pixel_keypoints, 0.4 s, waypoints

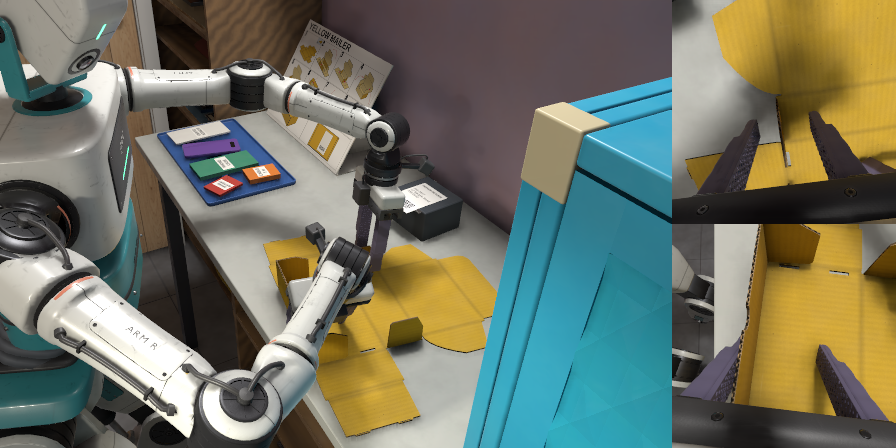R -35 171 1099, -18 45 88, 95 -14 27, 80. L 62 60 1218, -12 86 50, 34 51 -79, 60. Base. Camera 780, 2 -83 -56

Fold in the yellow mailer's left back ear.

R492612506450655503507640505 L541466508537559512523527506
